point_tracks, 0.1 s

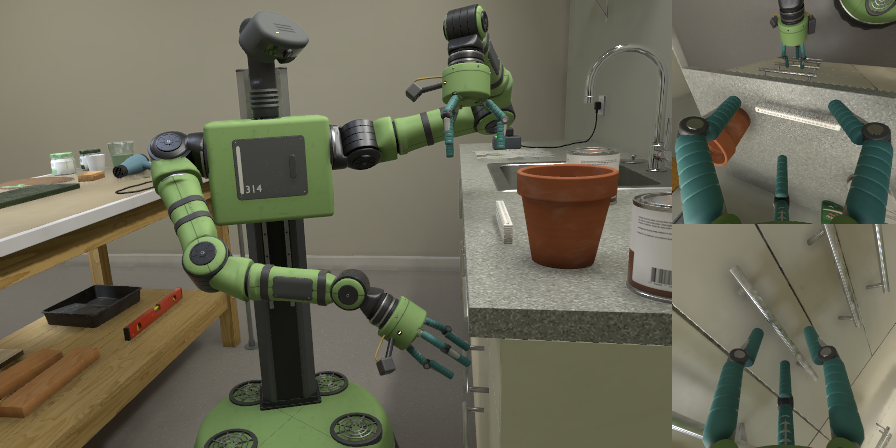R 218 243 941, 84 54 -6, -50 80 32, 54. L 230 -129 926, -2 100 -9, -29 8 95, 102. Camera 515, -6 -97 -23
0: (400.4, 321.5, 0.948)
1: (469.0, 343.5, 0.929)
2: (445.3, 373.3, 0.953)
10: (465.0, 83.8, 0.936)
11: (448.2, 156.9, 0.984)
12: (484.7, 142.3, 0.868)

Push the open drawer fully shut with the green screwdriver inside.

0: (369.1, 309.2, 0.955)
1: (442.6, 322.9, 0.930)
2: (408.2, 368.1, 0.966)
10: (464.8, 83.7, 0.937)
11: (448.1, 156.9, 0.984)
12: (484.7, 142.3, 0.868)
